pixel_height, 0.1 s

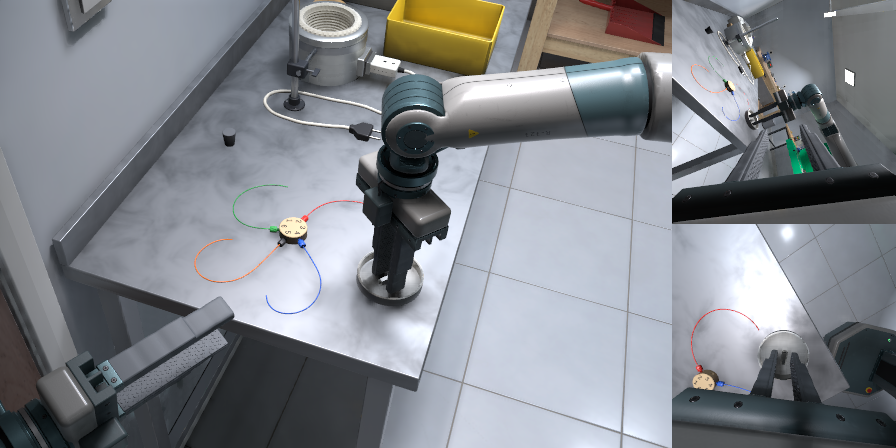R 110 697 597, 0 100 0, 51 0 -86, 25. L -88 563 403, 74 0 67, 17 -97 -19, 58. Camera 717, 4 71 70, 100 -6 0

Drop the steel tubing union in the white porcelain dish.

R388272023500500500500
